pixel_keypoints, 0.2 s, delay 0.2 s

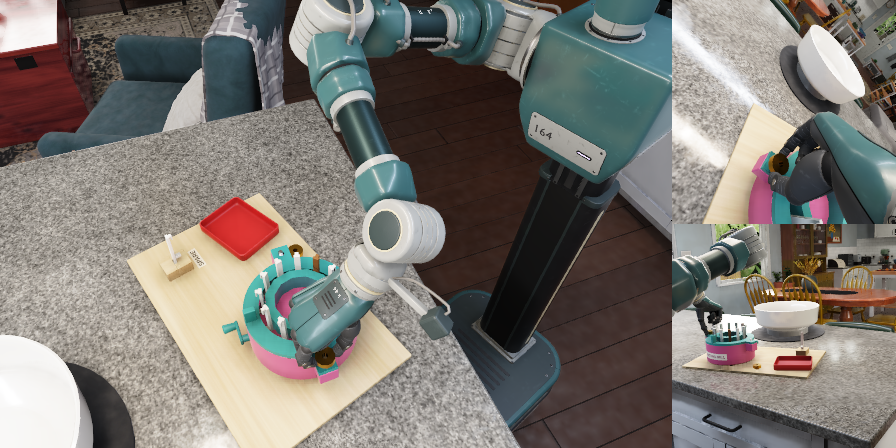R -15 176 665, -2 61 79, -89 35 -30, 10, tips 16 29 124, 15 65 125, 6 44 68, -9 40 61, -21 40 55. Base. Camera 721, -1 -66 -75

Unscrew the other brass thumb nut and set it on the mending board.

R487629500490683501484702497t500512497i502487496m500501496r499500496l500500498 B500500500
